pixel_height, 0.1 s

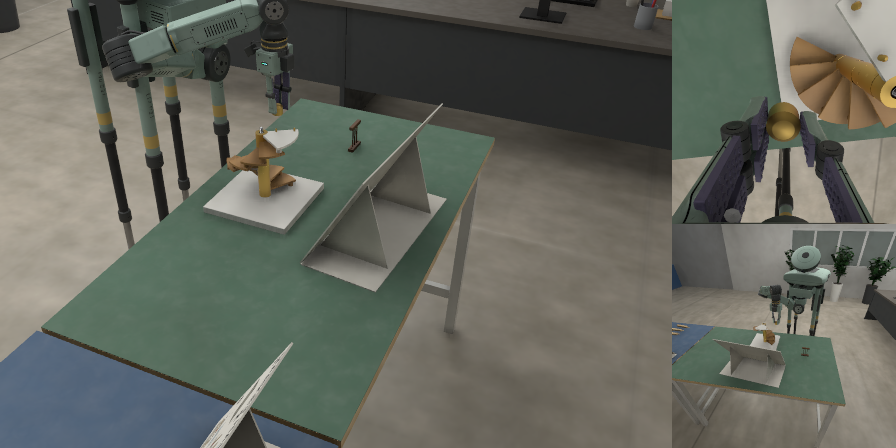R -139 719 1515, 0 100 1, -52 1 -85, 27. Base. Camera 947, 1 58 81, 100 -1 0

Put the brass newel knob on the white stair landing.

R265103252499500500489 B500500500
